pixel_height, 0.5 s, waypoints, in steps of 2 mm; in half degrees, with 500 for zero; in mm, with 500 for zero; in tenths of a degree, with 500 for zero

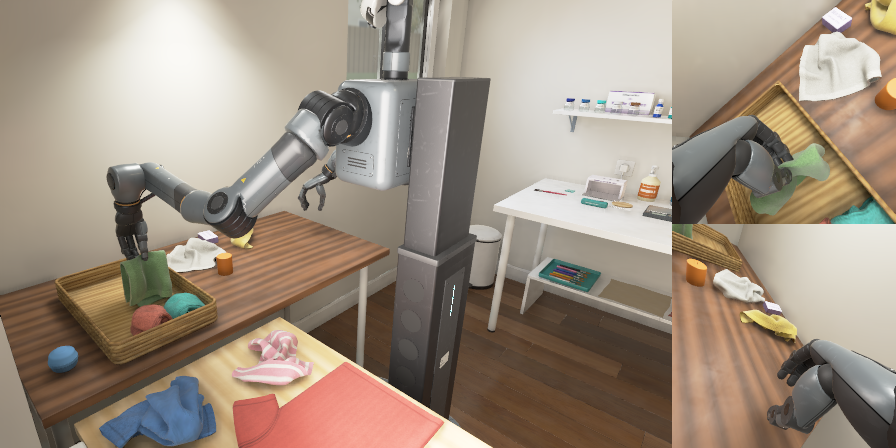R -80 517 1531, 0 100 -1, -99 0 16, 39, tips 17 19 124, 26 75 125, 6 75 125, -15 75 121. L -515 502 1040, 35 88 -33, 63 -48 -61, 4, tips 13 -39 122, 24 -58 124, 6 -60 125, -13 -54 121. Base. Camera 1378, 1 36 93, 100 -2 0

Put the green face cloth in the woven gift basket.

R312206431t500500500i500499500m500500500r500500500 L137265411514500514496t506483494i499510497m500506498r500499500 B500500500
